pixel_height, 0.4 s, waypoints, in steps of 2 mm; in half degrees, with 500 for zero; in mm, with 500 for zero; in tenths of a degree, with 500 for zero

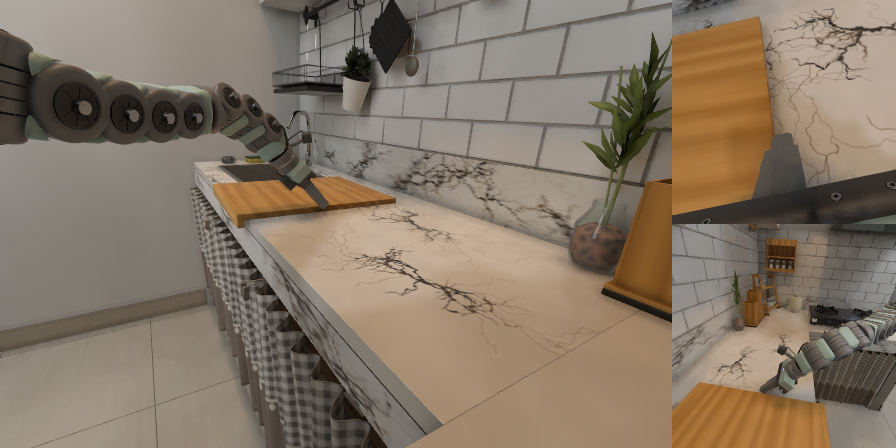R -28 239 887, 58 74 32, 49 -1 -87, 0. Base. Camera 1109, 1 32 95, 100 -4 0

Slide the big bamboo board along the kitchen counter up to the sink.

R317184464500500501540 B500500500
